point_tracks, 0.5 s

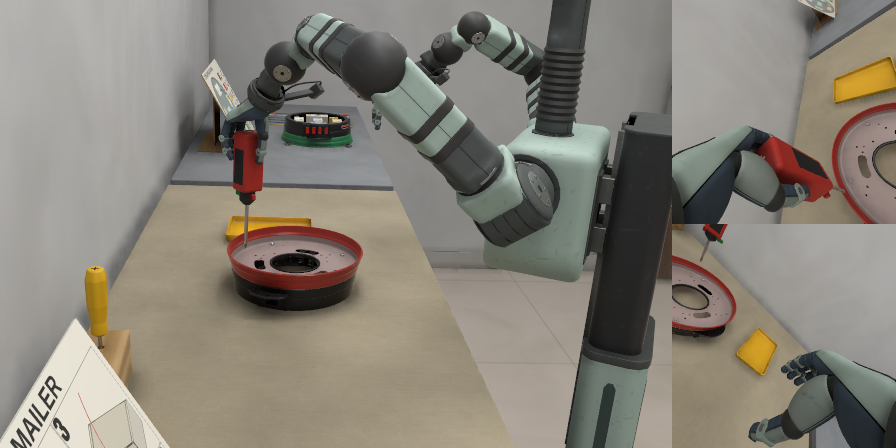R 135 -221 1661, -5 94 33, -99 -10 13, 70, tips 12 -2 104, 17 81 106, 3 81 105, -11 81 102. L -158 -123 1330, -5 94 33, 78 24 -58, 37, tips 12 -13 104, 18 -62 105, 3 -64 105, -11 -60 102. Base. Camera 611, 5 -94 -33
0: (399.2, 71.4, 1.621)
1: (414.9, 126.8, 1.655)
2: (375.1, 123.5, 1.667)
3: (0.012, -0.002, 0.104)
4: (0.017, 0.081, 0.106)
5: (0.003, 0.081, 0.105)
6: (-0.011, 0.081, 0.102)
10: (248.0, 88.0, 1.290)
11: (258.8, 157.7, 1.313)
12: (236.5, 151.8, 1.346)
13: (0.012, -0.013, 0.104)
14: (0.018, -0.062, 0.105)
15: (0.003, -0.064, 0.105)
16: (-0.011, -0.060, 0.102)
base: (0.000, 0.000, 0.000)

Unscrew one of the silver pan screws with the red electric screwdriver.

0: (399.2, 71.4, 1.621)
1: (415.0, 126.9, 1.655)
2: (375.2, 123.6, 1.667)
3: (0.013, -0.002, 0.104)
4: (0.017, 0.081, 0.105)
5: (0.004, 0.082, 0.105)
10: (255.0, 96.0, 1.319)
11: (262.4, 163.3, 1.346)
12: (246.2, 158.9, 1.371)
13: (0.013, -0.043, 0.096)
14: (0.017, -0.045, 0.101)
15: (0.004, -0.054, 0.102)
16: (-0.011, -0.057, 0.102)
